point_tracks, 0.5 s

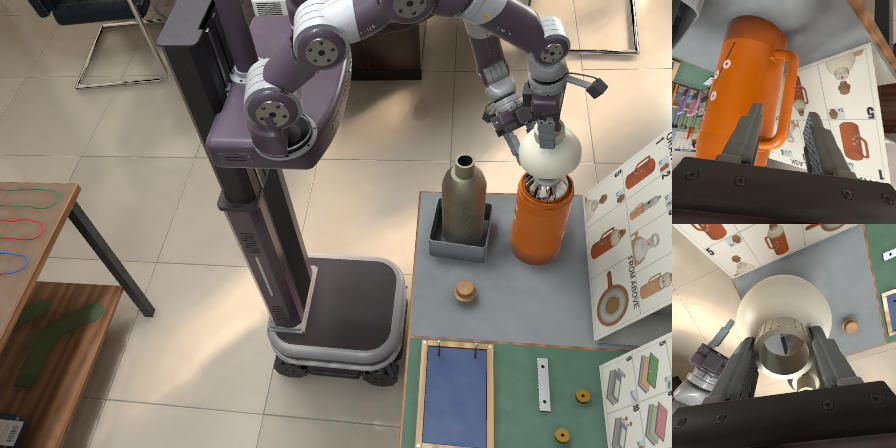R 426 -186 1258, 28 58 77, -32 81 -49, 55. L 473 -166 1525, 43 90 3, 89 -42 18, 45. Base. Camera 1344, -13 -60 -79
0: (547.7, 84.7, 1.166)
1: (551.8, 116.1, 1.277)
2: (545.8, 143.8, 1.239)
10: (509.9, 109.2, 1.522)
11: (541.8, 149.0, 1.531)
12: (519.4, 159.9, 1.519)
base: (0.000, 0.000, 0.000)

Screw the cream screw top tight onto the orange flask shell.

0: (552.7, 93.5, 1.185)
1: (551.8, 127.3, 1.294)
2: (548.3, 149.0, 1.262)
10: (516.9, 123.6, 1.525)
11: (549.0, 162.9, 1.534)
12: (527.5, 173.8, 1.522)
